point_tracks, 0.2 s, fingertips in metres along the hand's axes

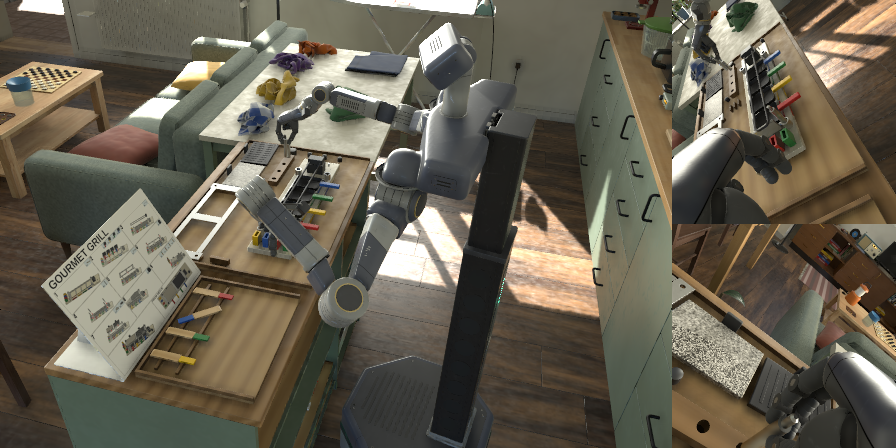R -179 -301 2191, -11 80 59, -96 -25 14, 3, tips 15 38 124, 24 59 126, 6 53 124, -10 41 57, -22 41 52. L -147 44 1532, -2 82 57, -16 56 -81, 66, tips 15 -6 125, 24 -88 126, 6 -87 125, -10 -40 66, -21 -39 59. Base. Camera 1154, 3 -82 -58
0: (287.7, 109.3, 2.120)
1: (288.5, 140.3, 2.190)
2: (282.4, 138.8, 2.193)
3 thumb: (0.015, 0.038, 0.124)
4 index: (0.024, 0.059, 0.126)
5 middle: (0.006, 0.053, 0.124)
6 ring: (-0.010, 0.041, 0.057)
7 little: (-0.022, 0.041, 0.052)
10: (275.2, 200.5, 1.463)
11: (272.6, 250.8, 1.497)
12: (280.8, 230.6, 1.567)
13 thumb: (0.015, -0.006, 0.125)
14 index: (0.024, -0.088, 0.126)
15 middle: (0.006, -0.087, 0.125)
16 ring: (-0.010, -0.040, 0.066)
17 little: (-0.021, -0.039, 0.059)
base: (0.000, 0.000, 0.000)

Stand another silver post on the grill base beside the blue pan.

0: (295.2, 110.9, 2.087)
1: (295.4, 142.3, 2.156)
2: (290.1, 141.0, 2.159)
3 thumb: (0.016, 0.050, 0.120)
4 index: (0.022, 0.047, 0.122)
5 middle: (0.006, 0.051, 0.122)
6 ring: (-0.010, 0.042, 0.057)
7 little: (-0.022, 0.042, 0.051)
10: (275.2, 200.5, 1.463)
11: (272.7, 250.8, 1.497)
12: (280.9, 230.6, 1.567)
13 thumb: (0.015, -0.005, 0.125)
